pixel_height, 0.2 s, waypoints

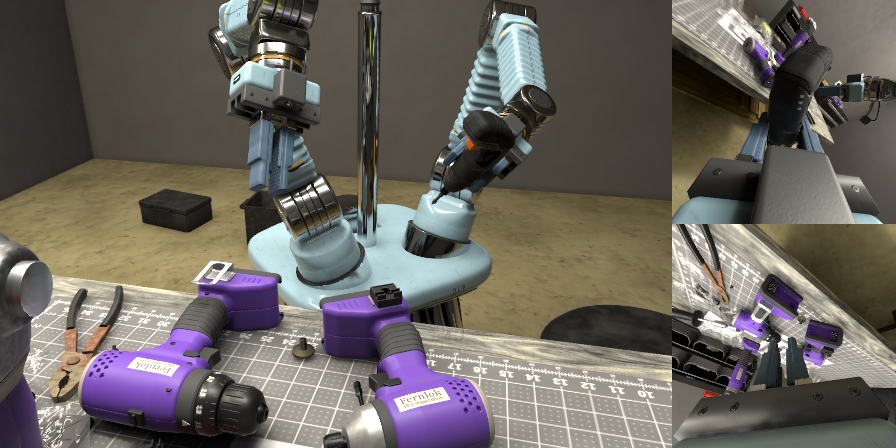R -77 208 598, -5 80 -60, 83 37 41, 13. L 180 249 758, -59 17 -79, -68 -62 38, 41. Camera 366, 0 40 92, 100 1 0

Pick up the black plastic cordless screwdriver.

R226201145519525483500 L470178102523500534490
